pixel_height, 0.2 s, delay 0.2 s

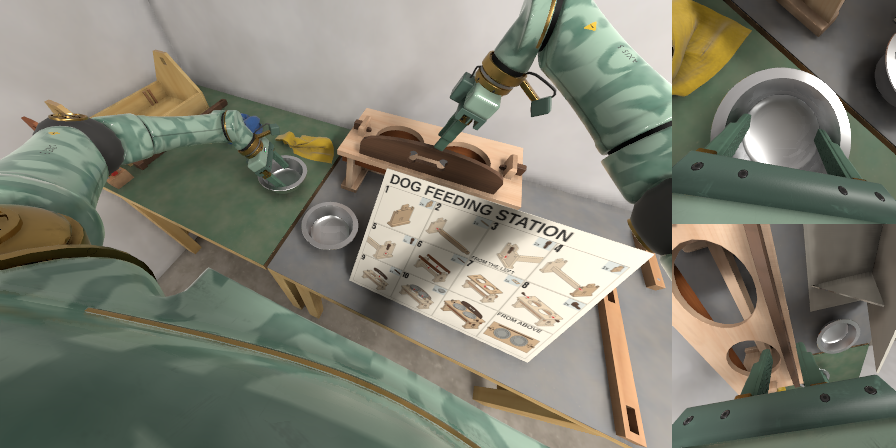R 230 306 412, -24 96 11, -43 0 -90, 34. L -172 533 526, 50 87 4, 8 0 -100, 89. Base. Camera 573, 0 84 54, 100 0 0

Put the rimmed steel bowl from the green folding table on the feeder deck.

R443137268500500500500 L280167075500500500505 B500500500
